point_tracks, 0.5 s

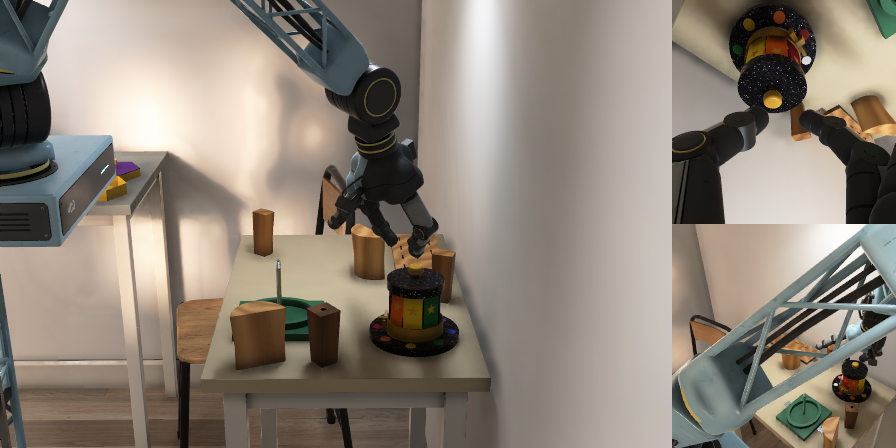R 105 24 1364, 24 77 59, -69 -30 66, 30, tips 0 -28 175, 30 123 159, 0 26 178, -30 123 158. Camera 1462, -1 -94 -34
0: (385.3, 177.9, 1.293)
1: (412.9, 243.2, 1.347)
2: (389.6, 233.4, 1.381)
3: (0.000, -0.028, 0.175)
4: (0.030, 0.123, 0.159)
5: (0.000, 0.026, 0.178)
6: (-0.030, 0.123, 0.158)

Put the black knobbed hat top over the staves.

0: (321.4, 147.7, 1.276)
1: (351.8, 215.0, 1.331)
2: (329.7, 205.8, 1.364)
4: (0.030, 0.125, 0.157)
6: (-0.030, 0.124, 0.157)
